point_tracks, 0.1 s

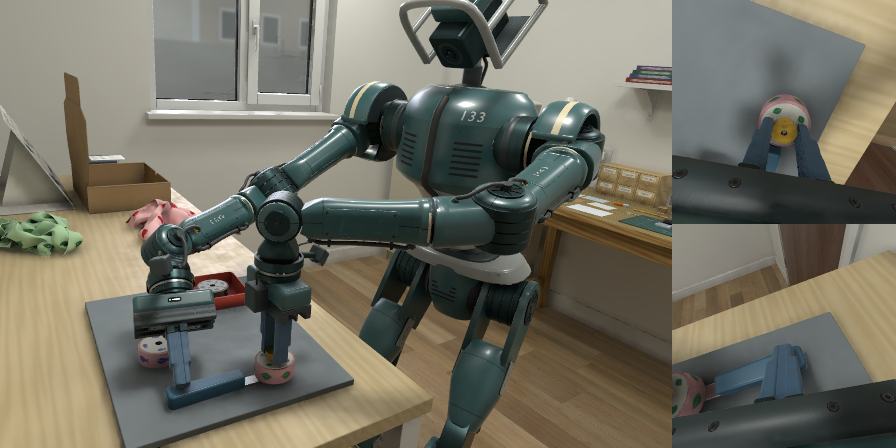R -210 210 679, 27 83 -49, -91 5 -41, 0. L -92 188 746, -8 95 30, 59 29 -76, 26. Base. Camera 1272, 8 -95 -31
0: (171.6, 297.5, 0.738)
1: (188.5, 375.4, 0.683)
2: (173.3, 378.0, 0.675)
10: (277.3, 274.6, 0.710)
11: (281.2, 355.8, 0.728)
12: (266.0, 341.1, 0.763)
base: (0.000, 0.000, 0.000)

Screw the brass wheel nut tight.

0: (171.8, 301.2, 0.740)
1: (189.3, 379.4, 0.687)
2: (173.1, 382.3, 0.678)
10: (276.6, 275.1, 0.710)
11: (279.6, 355.4, 0.731)
12: (266.4, 342.2, 0.762)
